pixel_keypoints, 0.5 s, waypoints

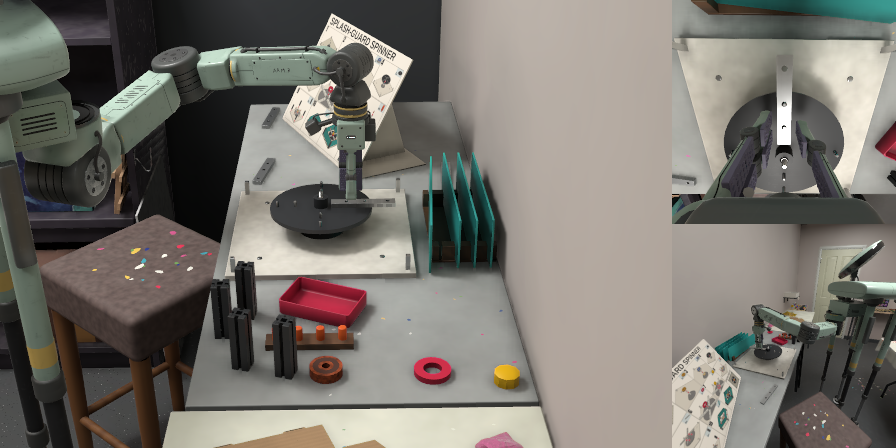R 29 -74 1868, 1 88 47, 0 47 -88, 31. Base. Camera 908, -2 -88 -47

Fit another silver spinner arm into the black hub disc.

R514340494514417495514436492 B500500500
